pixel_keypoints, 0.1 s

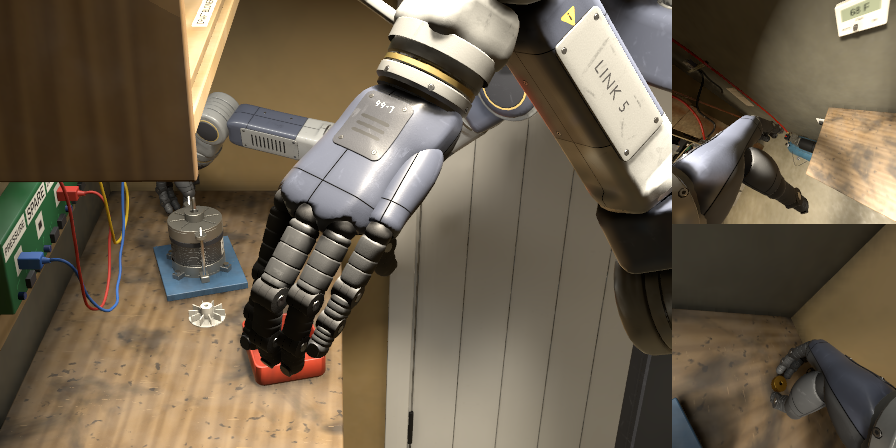R -285 -27 1700, 1 88 48, -69 -35 64, 27, tips 15 25 124, 24 68 125, 6 68 126, -10 40 66, -22 39 59. L -6 45 592, -7 84 53, 66 -36 66, 96, tips 15 12 123, 21 -106 124, 4 -106 125, -13 -107 122, -28 -104 102. Base. Camera 1678, 0 -88 -48

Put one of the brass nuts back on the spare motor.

R338392502350486504337476500t499503500i500496500m500495500r500500500l500500500 L504351500546553500425665500 B500500500
